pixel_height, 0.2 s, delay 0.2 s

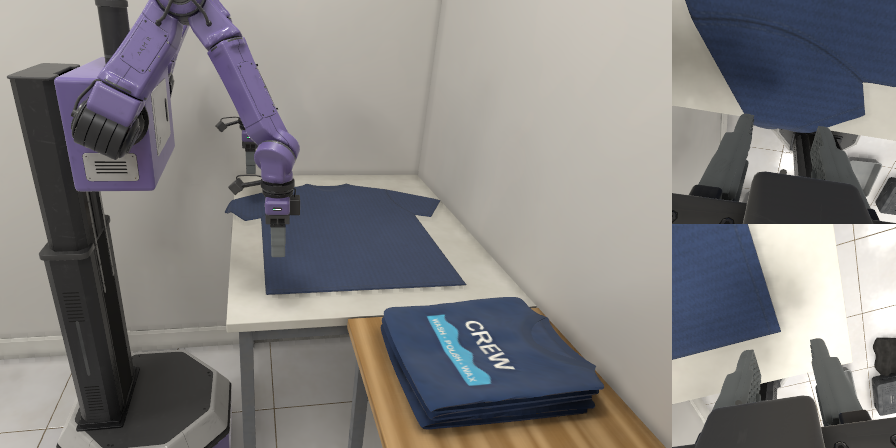R -98 501 915, 2 100 -1, 8 -1 -100, 44. L -241 505 1428, 0 100 0, 16 0 -99, 50. Base. Camera 638, 2 44 90, 100 -6 0

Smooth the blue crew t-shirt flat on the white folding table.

R270254092501492502499 L241176092500500500499 B500500500
